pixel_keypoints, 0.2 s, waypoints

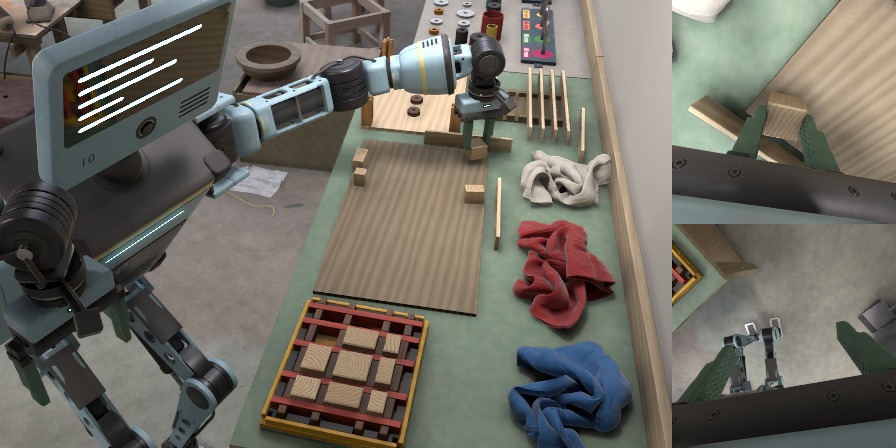R -304 165 853, 1 78 62, -60 50 -62, 110. L 324 -188 1637, 1 79 61, -96 19 -22, 37. Base. Camera 930, -1 -78 -62

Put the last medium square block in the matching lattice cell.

R223594500 L643292483632365486641363481 B500500500
